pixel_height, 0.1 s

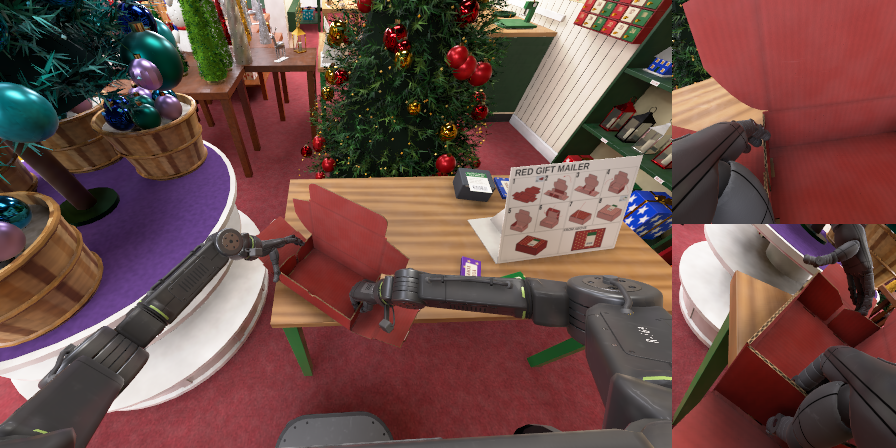R 65 662 278, -1 100 -7, -82 3 57, 0, tips 12 34 103, 18 43 106, 3 44 105, -10 35 101, -23 40 91. L -127 622 397, 52 81 -28, -41 -5 -91, 81, tips 13 32 89, 17 -109 91, 3 -111 91, -11 -111 87, -26 -105 71. Base. Head -3 49. Camera 689, 0 75 66, 100 0 0

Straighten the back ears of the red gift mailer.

R359308022500500499500t506538474i497474484m501486492r500501501l499500500 L292265052503500495500t500500500i490511505m500500500r500500500l500499499 B500500500
